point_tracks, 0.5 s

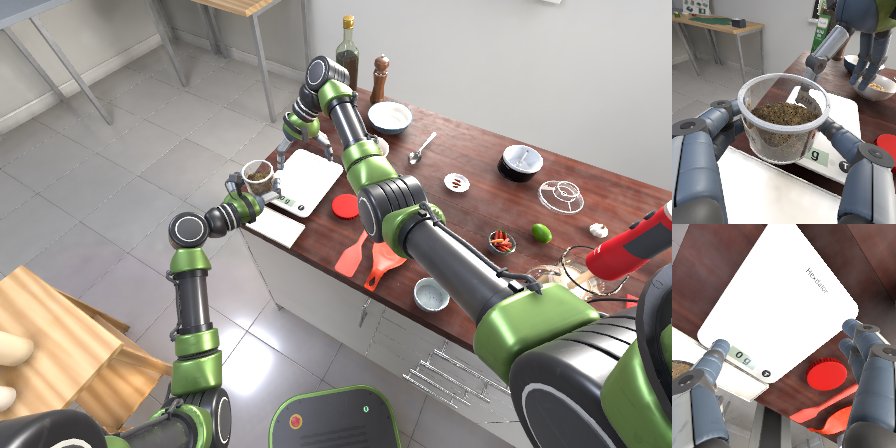R -85 -177 850, 0 55 83, 95 -26 17, 121, tips 0 -69 145, 12 69 146, -12 68 146. L -193 -112 787, 16 -63 76, 99 14 -9, 68, tips 0 42 145, 12 -43 146, -12 -44 147. Base. Head -9 56. Camera 696, 0 -55 -83
0: (300.0, 123.1, 0.750)
1: (279.1, 164.7, 0.838)
2: (328.3, 153.2, 0.862)
3: (0.000, -0.069, 0.145)
4: (0.012, 0.069, 0.146)
5: (-0.012, 0.068, 0.146)
10: (241.0, 206.9, 0.696)
11: (276.1, 181.5, 0.783)
12: (242.9, 177.2, 0.791)
13: (0.000, 0.042, 0.145)
14: (0.012, -0.043, 0.146)
15: (-0.012, -0.044, 0.147)
base: (0.000, 0.000, 0.000)
head: (-0.149, 0.979)

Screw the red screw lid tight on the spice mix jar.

0: (301.4, 123.0, 0.748)
1: (279.9, 164.6, 0.835)
2: (329.4, 153.4, 0.860)
3: (0.000, -0.070, 0.145)
10: (241.7, 207.2, 0.693)
11: (273.9, 181.3, 0.781)
12: (246.3, 177.7, 0.787)
13: (0.000, 0.015, 0.139)
14: (0.012, -0.019, 0.143)
15: (-0.012, -0.020, 0.144)
base: (-0.065, -0.066, 0.017)
